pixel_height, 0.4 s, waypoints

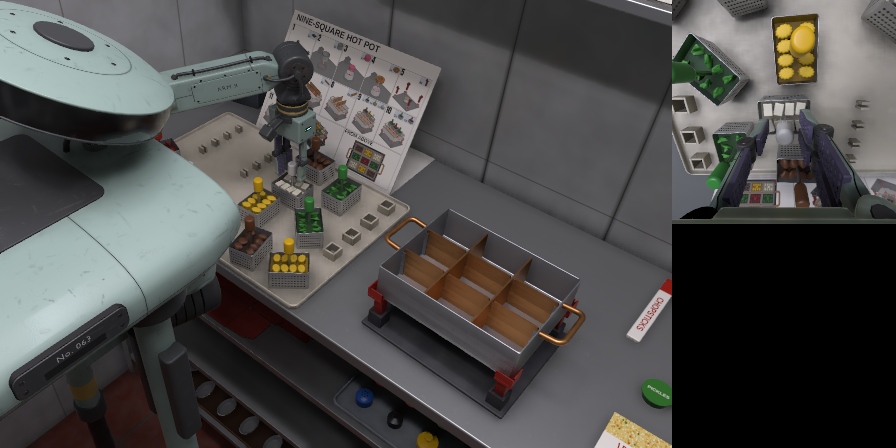R -58 853 1132, 0 100 0, -77 0 64, 38. Base. Camera 945, 3 66 75, 100 -4 0

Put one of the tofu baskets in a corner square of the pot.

R292168092500500500473 B500500500
